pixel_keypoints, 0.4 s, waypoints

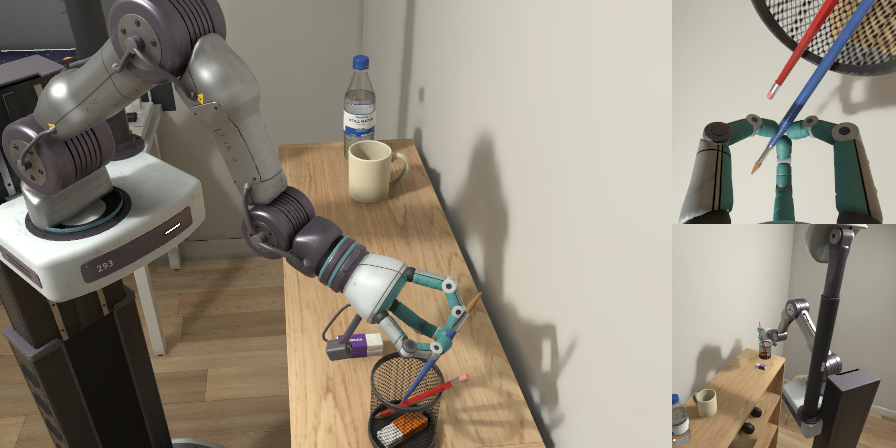R 125 120 632, 83 54 -17, 48 -52 70, 8, tips 0 -13 111, 9 5 110, -8 5 109. Camera 1679, 0 -81 -58

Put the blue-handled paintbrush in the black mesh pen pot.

R523576501609692491625650511t500494501i508505502m491505502
